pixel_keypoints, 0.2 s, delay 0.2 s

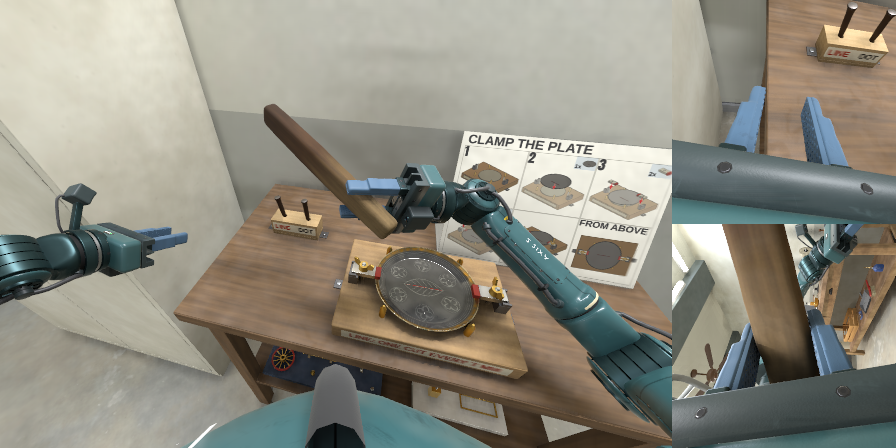R 22 -35 369, -98 0 -22, -17 61 77, 41. L -324 23 493, 33 -13 93, 92 25 -29, 34. Base. Head 0 41. Camera 482, 0 -75 -66

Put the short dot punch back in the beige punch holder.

R587465497519444506511480487 L263536498347521499327510498 B509509510
